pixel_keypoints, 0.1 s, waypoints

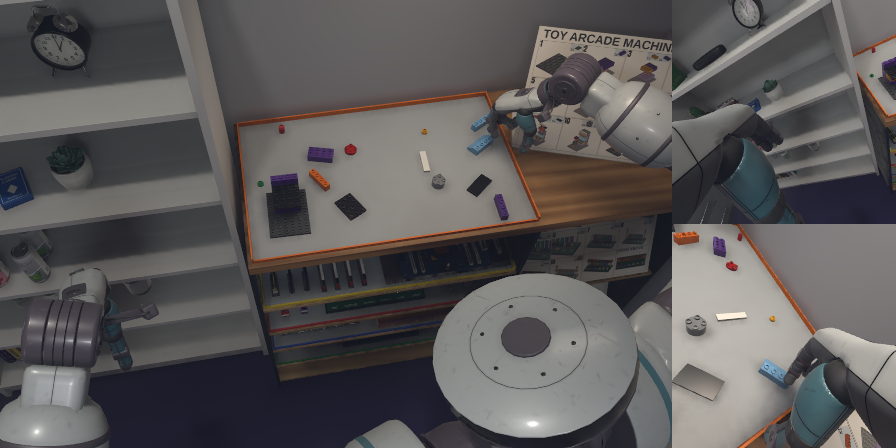R 423 -208 1468, 10 63 77, -69 -51 51, 40, tips 22 17 153, 22 99 155, 8 54 92. L -369 163 982, 0 55 83, 48 73 -49, 119, tips 21 14 152, 30 -130 154, 6 -130 154. Camera 1183, 0 -55 -83

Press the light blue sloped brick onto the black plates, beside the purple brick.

R676312500678381498659359502t500496500i500503500m500500501 L250597500
